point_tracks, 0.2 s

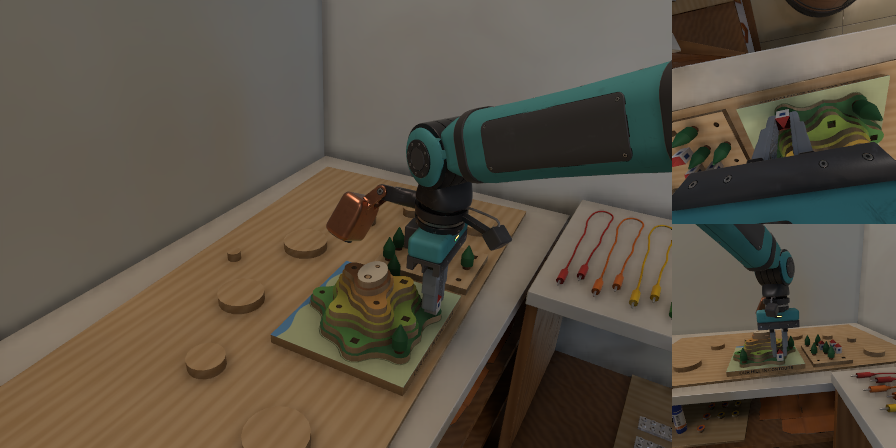R 141 106 804, 1 88 48, -50 42 -76, 18. Camera 503, -1 -87 -49
0: (439.2, 223.4, 0.746)
1: (436.9, 289.1, 0.818)
2: (427.4, 302.7, 0.790)

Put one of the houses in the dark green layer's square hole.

0: (438.9, 223.5, 0.746)
1: (438.1, 287.1, 0.823)
2: (425.6, 305.0, 0.785)
